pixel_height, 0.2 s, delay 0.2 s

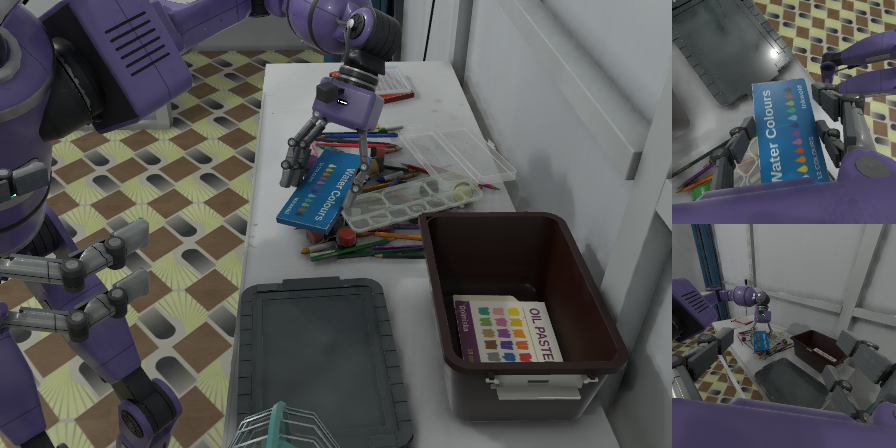R -206 329 464, 62 7 78, 76 17 -63, 128. L -24 579 882, -32 84 -44, -91 -15 38, 86. Camera 693, 0 59 81, 100 0 0

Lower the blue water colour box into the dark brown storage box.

R093211365 L351168178497491502497
